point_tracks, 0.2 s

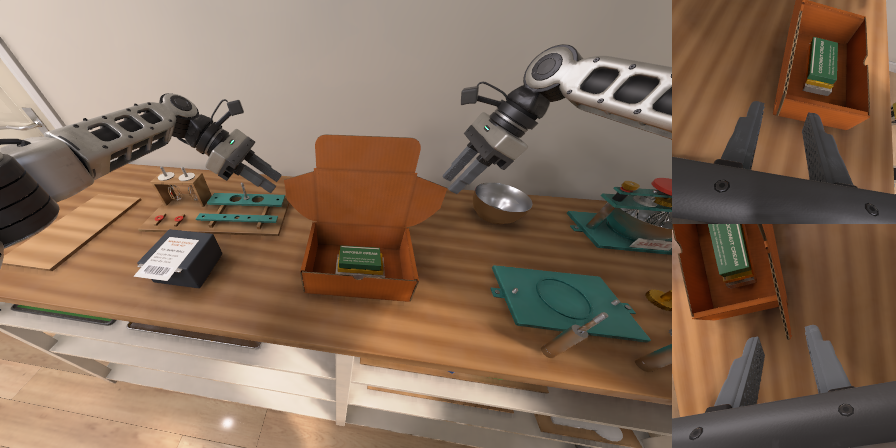R 241 -89 493, -42 65 63, 9 -67 74, 38. L -142 -96 535, 76 52 38, -9 67 -74, 35. Base. Head 0 42. Camera 484, 0 -74 -67
0: (502.9, 126.8, 0.417)
1: (456.4, 187.3, 0.472)
2: (448.7, 172.3, 0.515)
10: (220.3, 145.2, 0.490)
11: (267.4, 186.8, 0.515)
12: (274.5, 173.6, 0.556)
base: (0.000, 0.000, 0.000)
head: (0.001, 0.735)

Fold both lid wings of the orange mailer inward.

0: (485.0, 144.9, 0.442)
1: (442.7, 200.3, 0.497)
2: (436.5, 185.0, 0.540)
10: (234.0, 154.2, 0.502)
11: (279.4, 194.4, 0.526)
12: (285.5, 180.9, 0.567)
